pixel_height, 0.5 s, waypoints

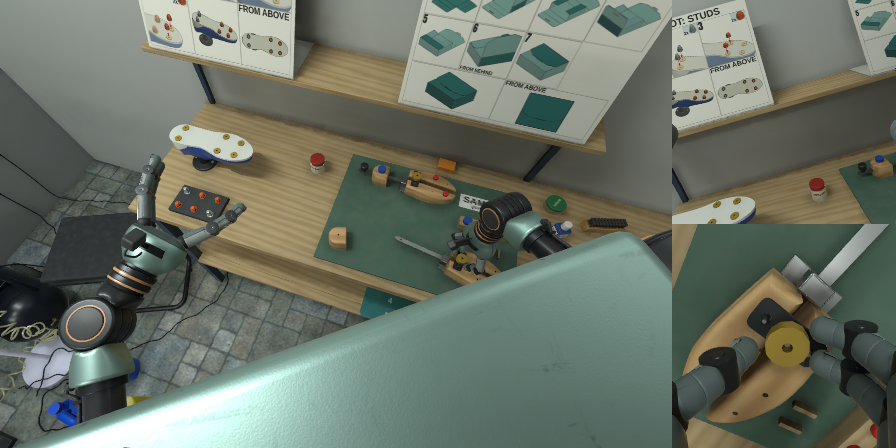R 335 781 313, 0 100 0, -28 0 96, 30, tips 0 -24 145, 12 23 146, -12 23 146. L -229 435 296, 43 -10 90, 87 31 -38, 126, tips 0 75 145, 12 -74 147, -12 -74 147. Base. Camera 863, 0 88 47, 100 0 0

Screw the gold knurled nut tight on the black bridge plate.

R463256082500367500501t500500500i500500500m500501500 L196188428 B500500500
